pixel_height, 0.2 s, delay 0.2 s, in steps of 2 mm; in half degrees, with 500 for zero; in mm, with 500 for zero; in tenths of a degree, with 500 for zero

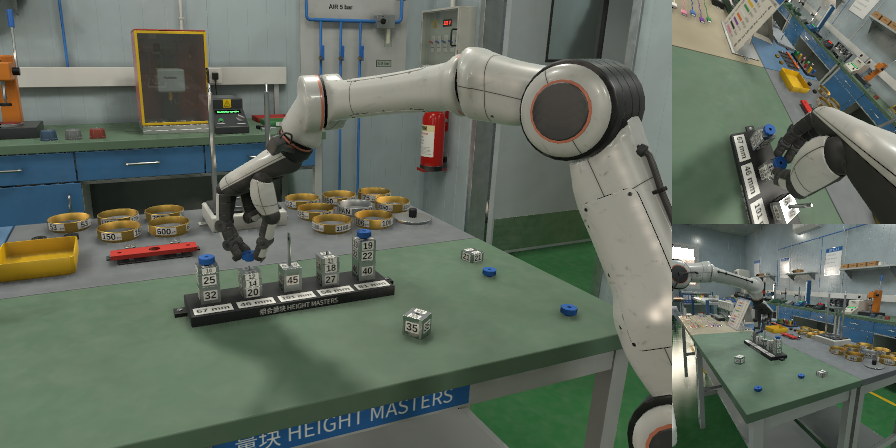R -150 331 938, 1 100 -2, -89 2 45, 17, tips 22 48 176, 34 86 178, 9 87 177, -14 60 80, -31 59 72. Base. Camera 1219, 0 29 96, 100 -1 0

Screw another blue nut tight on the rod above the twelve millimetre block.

R248250441501500501485t502515496i499492498m500493497r500500500l501500500 B500500500
